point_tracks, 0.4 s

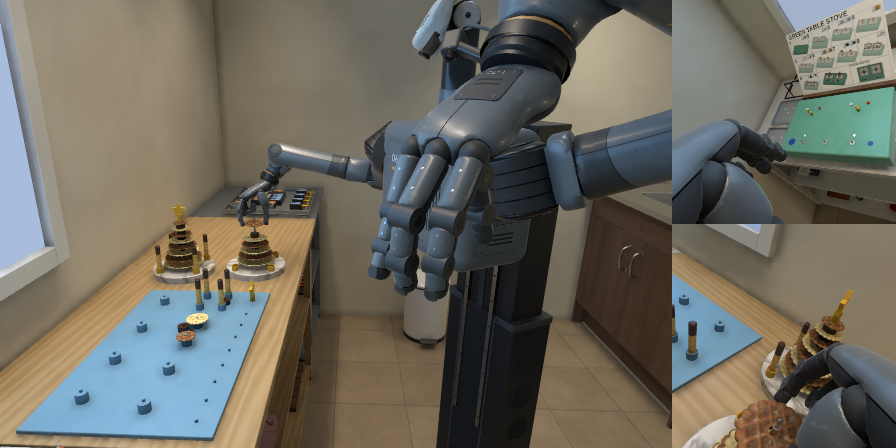R -265 -9 1449, 6 100 0, -97 6 -23, 38, tips 17 8 124, 27 81 125, 6 44 65, -13 42 58. L 83 17 346, -1 95 30, 73 -20 66, 96, tips 17 13 122, 29 -106 123, 6 -107 125, -18 -107 121. Base. Camera 596, 1 -95 -30
0: (250.1, 182.8, 1.448)
1: (261.5, 219.6, 1.455)
2: (243.2, 220.7, 1.442)
3: (0.017, 0.008, 0.124)
4: (0.027, 0.081, 0.125)
5: (0.006, 0.044, 0.065)
6: (-0.013, 0.042, 0.058)
10: (456.7, 80.8, 0.310)
11: (481.7, 229.1, 0.384)
12: (394.3, 264.8, 0.308)
13: (0.017, 0.013, 0.122)
14: (0.029, -0.106, 0.123)
15: (0.006, -0.107, 0.125)
16: (-0.018, -0.107, 0.121)
base: (0.000, 0.000, 0.000)

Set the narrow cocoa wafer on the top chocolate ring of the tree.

0: (250.5, 191.3, 1.457)
1: (259.7, 228.0, 1.463)
2: (246.0, 228.9, 1.453)
3: (0.018, 0.014, 0.124)
4: (0.027, 0.076, 0.125)
6: (-0.013, 0.041, 0.059)
10: (456.1, 81.0, 0.310)
11: (481.3, 229.1, 0.384)
12: (393.9, 264.8, 0.308)
